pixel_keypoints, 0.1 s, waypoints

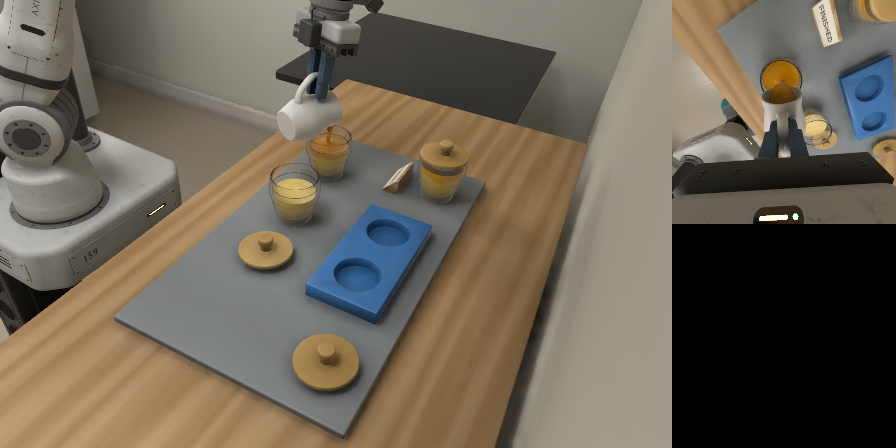R -32 -230 921, -17 83 54, 64 51 -57, 12. Camera 1394, 6 -78 -62

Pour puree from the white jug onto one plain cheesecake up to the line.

R492187499478293497485299504
